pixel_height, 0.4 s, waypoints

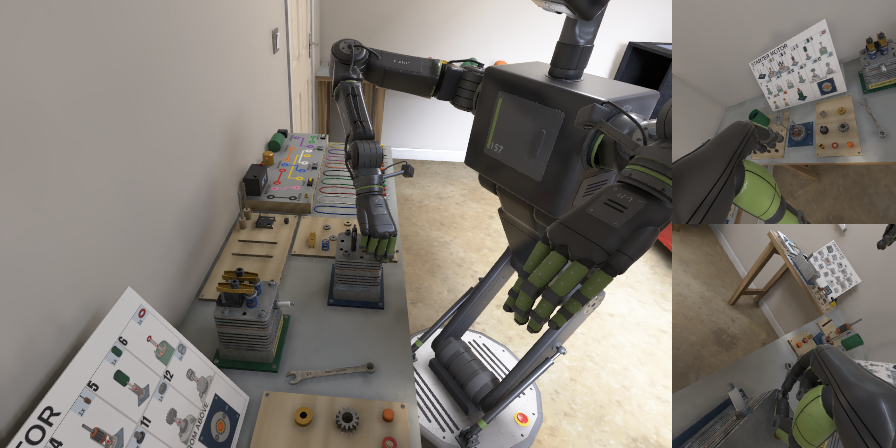R 98 533 654, -11 99 -10, 33 -6 -94, 2, tips 18 34 106, 18 58 108, 6 44 67, -10 42 60, -21 40 53. L 260 313 328, 0 100 0, 90 0 43, 96, tips 15 12 123, 21 -106 124, 4 -106 125, -13 -107 122, -28 -104 102. Base. Camera 652, 1 56 83, 100 -2 0

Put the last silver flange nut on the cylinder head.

R375257117500530499498t500505498i501493496m500501498r500501497l500501498 L552290339 B500500500
